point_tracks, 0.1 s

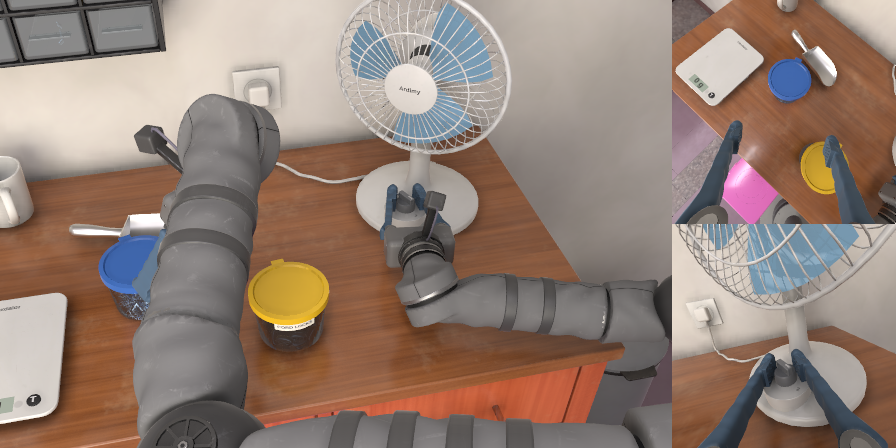R 113 -46 1201, -6 -56 82, 100 -4 5, 24. L -179 44 911, -30 49 82, 70 -47 54, 124. Camera 801, -1 -76 -65
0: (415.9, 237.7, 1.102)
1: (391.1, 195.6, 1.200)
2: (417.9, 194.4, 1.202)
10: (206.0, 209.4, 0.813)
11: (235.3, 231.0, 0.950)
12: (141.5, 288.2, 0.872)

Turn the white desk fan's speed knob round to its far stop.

0: (406.2, 237.6, 1.100)
1: (392.6, 194.7, 1.200)
2: (415.9, 195.4, 1.198)
10: (205.8, 209.3, 0.813)
11: (235.3, 230.8, 0.950)
12: (141.3, 288.1, 0.872)
